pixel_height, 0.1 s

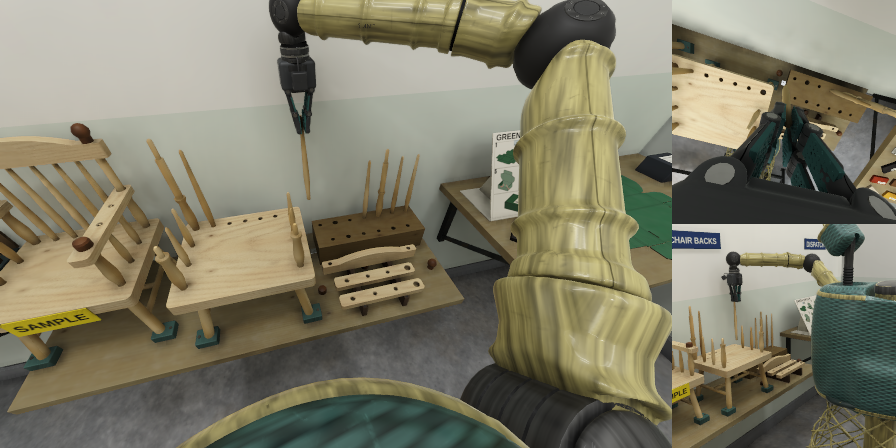R -91 268 677, 1 100 0, 97 -1 25, 9. Base. Head -24 43. Camera 779, 0 68 73, 100 0 0

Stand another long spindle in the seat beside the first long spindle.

R282117532500500500491 B500500500 E500500
